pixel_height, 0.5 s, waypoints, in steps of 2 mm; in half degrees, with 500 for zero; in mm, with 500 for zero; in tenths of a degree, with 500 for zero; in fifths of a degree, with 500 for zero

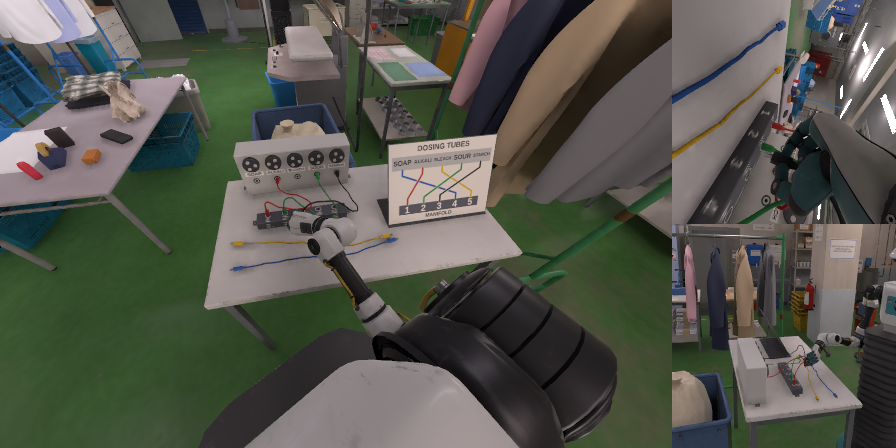R -117 591 507, -15 49 86, -98 0 -18, 2, tips 18 34 107, 18 57 108, 6 45 63, -10 42 56, -22 42 51. Base. Head -35 50. Camera 1506, 0 77 64, 100 0 0

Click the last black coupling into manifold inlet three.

R300208454500500500498t502524484i505478483m500500500r500500500l500500500 B500500500
